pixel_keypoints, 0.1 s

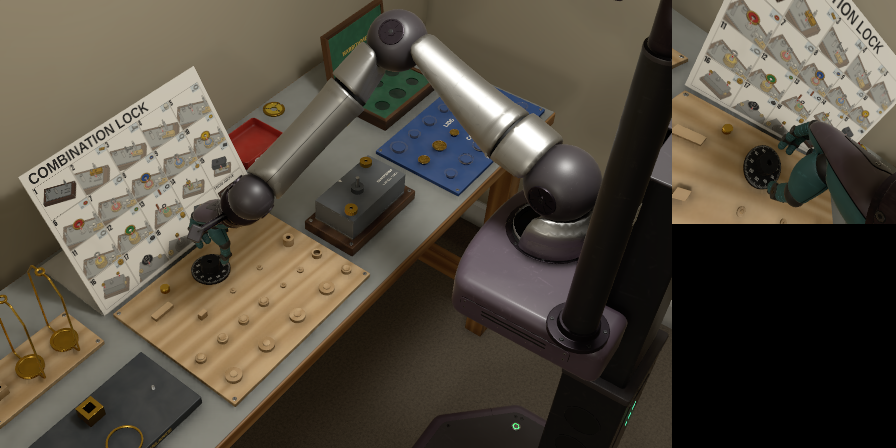R -231 48 1652, -1 70 72, -69 -52 50, 49, tips 15 15 125, 24 78 125, 6 79 125, -10 40 66, -21 39 60. Base. Camera 1272, 0 -70 -71

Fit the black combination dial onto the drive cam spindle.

R371469501390553500365521502t500499499i500501500m500500500r500500500l500500500 B500500500
